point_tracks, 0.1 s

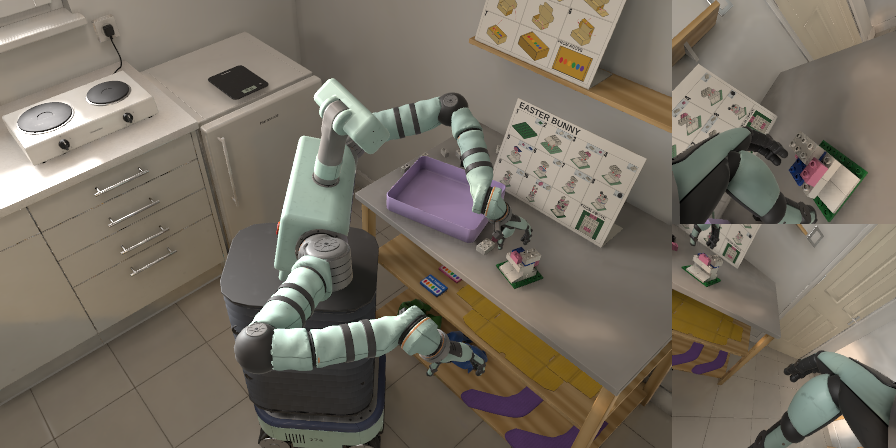R 248 308 1226, 5 71 70, 100 -9 2, 81, tips 13 -10 103, 18 89 104, 3 90 105. L 486 54 1603, 4 72 70, -96 22 -16, 60, tips 13 -3 104, 18 -76 105, 3 -76 105. Base. Camera 1298, -5 -72 -70
0: (458.7, 336.3, 1.142)
1: (429.1, 371.6, 1.224)
2: (476.5, 367.1, 1.227)
3: (0.013, -0.010, 0.103)
4: (0.018, 0.089, 0.104)
5: (0.003, 0.090, 0.105)
10: (519.5, 210.6, 1.519)
11: (498.5, 245.8, 1.597)
12: (525.0, 239.2, 1.610)
13: (0.013, -0.003, 0.104)
14: (0.018, -0.076, 0.105)
15: (0.003, -0.076, 0.105)
base: (0.000, 0.000, 0.000)

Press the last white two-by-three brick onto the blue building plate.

0: (458.7, 336.1, 1.142)
1: (429.2, 371.4, 1.225)
2: (476.6, 366.9, 1.227)
10: (519.0, 208.4, 1.518)
11: (496.6, 241.0, 1.602)
12: (526.0, 239.7, 1.601)
14: (0.018, -0.075, 0.105)
